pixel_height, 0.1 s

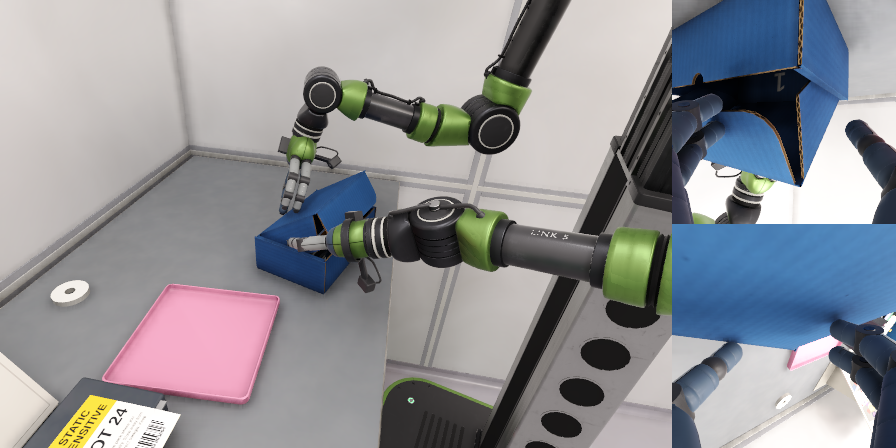R -74 397 695, -18 76 -62, 26 -57 -78, 69, tips 0 -42 145, 12 44 147, -12 43 147. L 3 394 586, -42 50 76, -88 -4 -47, 97, tips 0 59 145, 12 -56 147, -12 -55 147. Base. Camera 512, 3 53 85, 100 -6 0

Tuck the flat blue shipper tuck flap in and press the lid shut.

R287204115500500500496t500505500i500501500m500500500 L314233118500499500497t500500500i500498500m500505501 B500500500
